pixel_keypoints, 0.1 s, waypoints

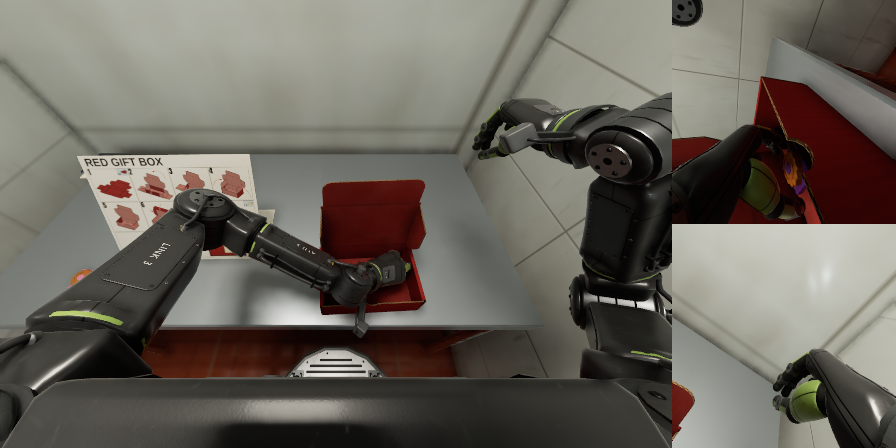R 280 -142 423, 0 20 98, 0 -98 20, 3, tips 15 38 125, 24 56 126, 6 55 126, -10 40 66, -21 39 59. L 129 121 626, -2 -4 100, -100 4 -2, 72, tips 15 -4 124, 24 -90 126, 6 -90 125, -10 -40 66, -21 -39 60. Base. Head 0 54. Camera 1407, 0 -59 -81

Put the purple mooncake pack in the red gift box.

R703317499647397498645377500t500500500i500499499m500500500r499500499l500500498 L557580503527564502562562502t500500500i500500500m500500500r500500500l500500500 B500500500
